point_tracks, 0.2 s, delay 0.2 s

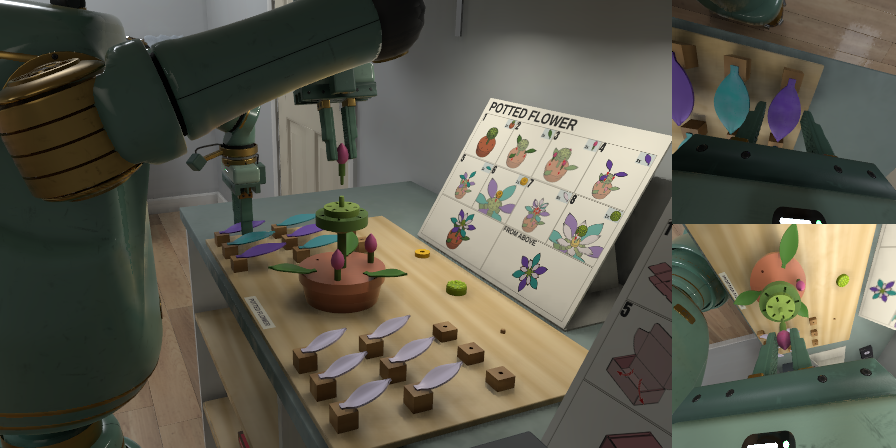R 8 -104 912, 11 99 4, 94 -12 32, 18. L -176 0 1206, 1 94 33, -37 -31 88, 50. Base. Camera 434, -1 -95 -32
0: (331.3, 66.6, 0.907)
1: (327.9, 151.7, 0.906)
2: (352.7, 149.5, 0.918)
10: (238.4, 161.1, 1.166)
11: (237.9, 217.3, 1.237)
12: (246.7, 228.5, 1.176)
base: (0.000, 0.000, 0.000)

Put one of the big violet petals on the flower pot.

0: (287.6, 89.4, 0.958)
1: (294.4, 169.5, 0.960)
2: (310.9, 166.5, 0.976)
10: (238.5, 160.9, 1.166)
11: (238.9, 218.4, 1.229)
12: (245.6, 227.1, 1.182)
